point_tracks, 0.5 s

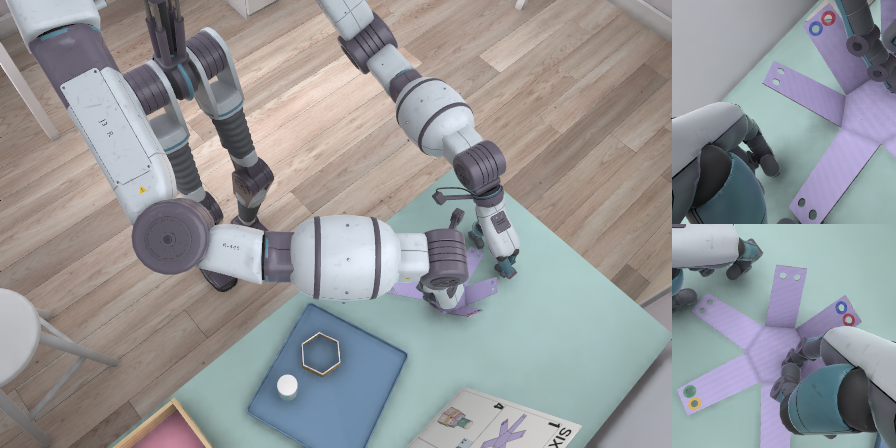R 169 122 1165, -46 2 89, 68 65 34, 0, tips 44 96 117, 40 136 149, 7 50 80. L 355 77 1264, 9 46 88, -51 -74 44, 29, tips 24 -24 133, 24 -92 135, 9 -54 93. Base. Camera 1932, 6 -47 -88
0: (450.7, 284.6, 1.058)
1: (411.4, 277.1, 1.161)
2: (417.3, 282.8, 1.168)
3: (0.044, 0.096, 0.117)
4: (0.040, 0.136, 0.149)
5: (0.007, 0.050, 0.080)
10: (497.3, 233.6, 1.158)
11: (481.7, 248.4, 1.275)
12: (495.0, 264.6, 1.254)
13: (0.024, -0.024, 0.133)
14: (0.024, -0.092, 0.135)
15: (0.009, -0.054, 0.093)
base: (0.000, 0.000, 0.000)

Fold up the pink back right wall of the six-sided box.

0: (451.2, 286.7, 1.064)
1: (411.3, 278.4, 1.166)
2: (417.1, 284.2, 1.173)
3: (0.045, 0.097, 0.117)
4: (0.040, 0.145, 0.146)
10: (494.5, 238.5, 1.155)
11: (479.0, 252.8, 1.271)
12: (492.5, 269.3, 1.250)
13: (0.025, -0.023, 0.133)
